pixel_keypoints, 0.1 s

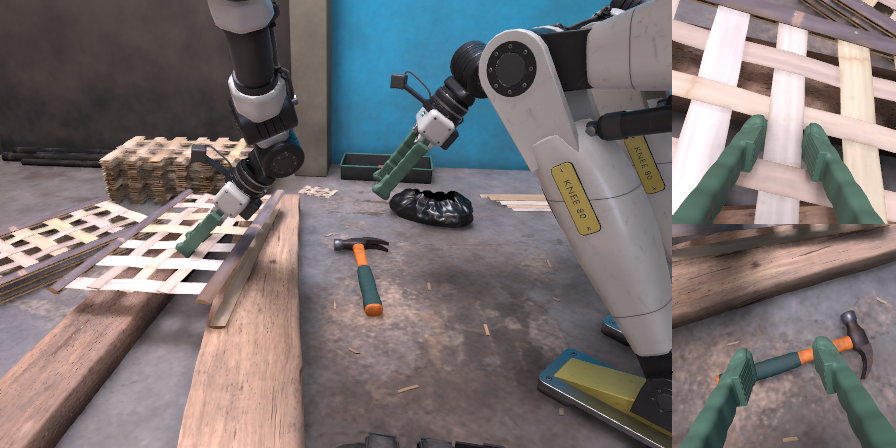R 87 -76 936, -58 70 41, 9 -45 89, 50. L -263 33 937, -67 63 38, 11 -43 90, 31. Camera 535, 0 -91 -42

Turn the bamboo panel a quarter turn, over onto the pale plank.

R589360500 L392464483361517490350532499
